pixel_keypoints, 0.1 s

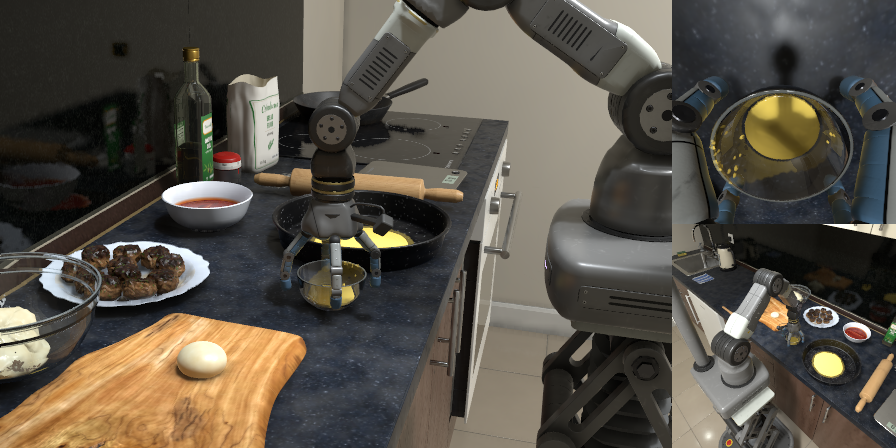R -7 82 1180, -2 94 33, -99 2 -12, 113, tips 0 -63 123, 64 0 123, 0 63 124, -63 0 123. Camera 510, 2 -94 -34

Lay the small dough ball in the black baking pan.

R496462500541580500447584499t500500500i500500500m500500500r500500500
